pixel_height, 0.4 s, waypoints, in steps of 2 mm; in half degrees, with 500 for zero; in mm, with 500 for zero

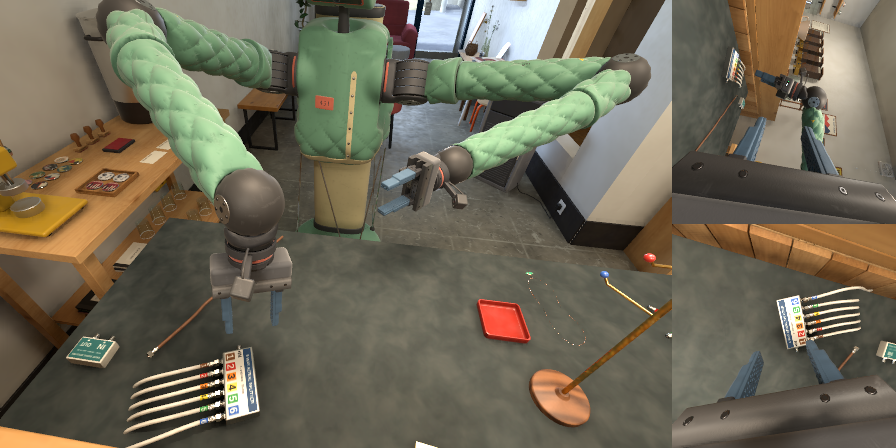R -121 455 285, -8 97 -23, -94 -15 -31, 60. L 110 363 501, -79 0 -62, 0 -100 0, 50. Camera 1407, 2 65 76, 100 -3 0

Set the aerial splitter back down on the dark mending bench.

R247294495501500500500 L386197522500500500501
